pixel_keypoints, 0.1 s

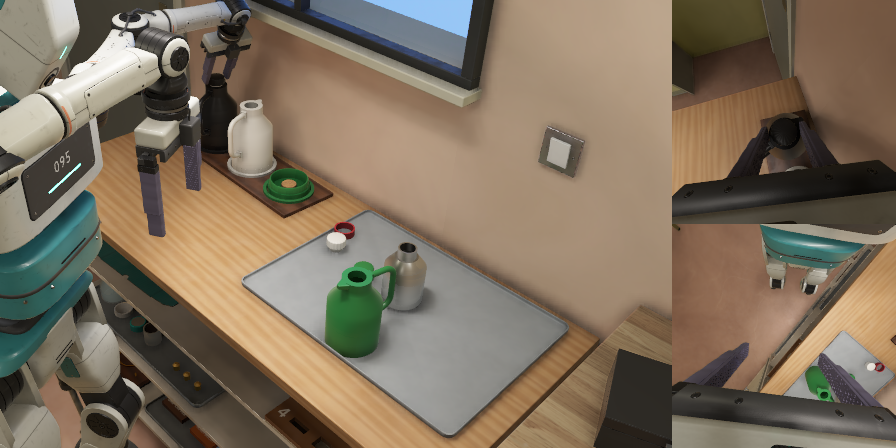R -258 -31 1186, -5 81 58, 25 -55 80, 128. L -340 -420 2082, -33 49 81, 80 -32 52, 57. Base. Camera 1107, 5 -81 -58

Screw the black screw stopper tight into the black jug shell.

R334372500 L390235500389275498371282502 B500500500
